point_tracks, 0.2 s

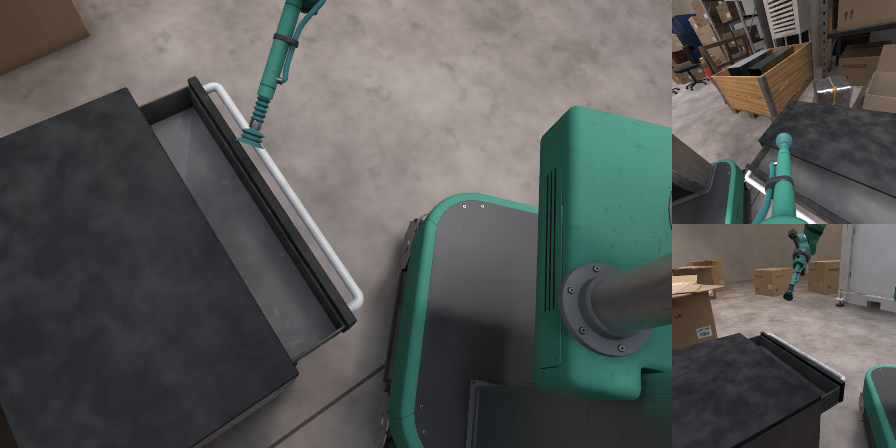R -96 -89 507, -33 93 15, -93 -35 11, 40. Camera 1067, 11 -36 -92
0: (282.2, 36.7, 0.489)
1: (273.4, 152.2, 0.504)
2: (224.4, 134.7, 0.510)

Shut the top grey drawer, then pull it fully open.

0: (282.2, 37.3, 0.489)
1: (273.4, 152.8, 0.504)
2: (224.4, 135.2, 0.510)
